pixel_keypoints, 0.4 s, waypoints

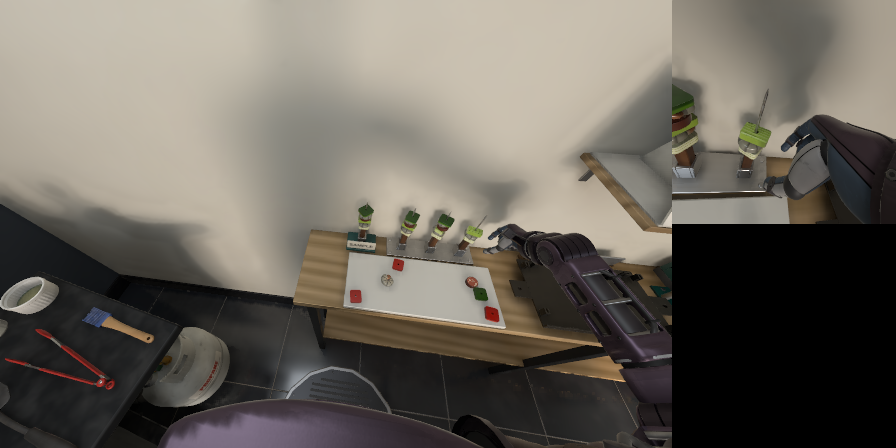R 422 55 624, -27 42 87, 56 -66 50, 25, tips 13 14 104, 13 66 105, 6 36 57, -9 35 49, -19 34 45. Base. Head 8 52. Camera 649, 0 -62 -79

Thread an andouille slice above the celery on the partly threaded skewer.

R687577484641593503653578493t500496500i500503500m500500505r500499506l501499503 B500500500
